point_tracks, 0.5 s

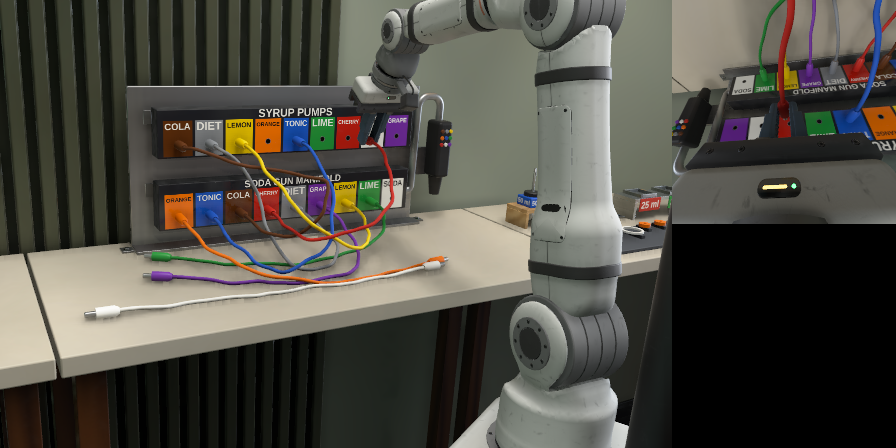R 61 -163 1316, -25 70 67, -90 9 -43, 14. Base. Camera 421, 5 -96 -28
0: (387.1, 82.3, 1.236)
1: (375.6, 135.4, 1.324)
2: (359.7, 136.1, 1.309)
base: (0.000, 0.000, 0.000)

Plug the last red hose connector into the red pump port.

0: (380.1, 83.0, 1.255)
1: (365.6, 135.6, 1.339)
2: (356.3, 136.0, 1.330)
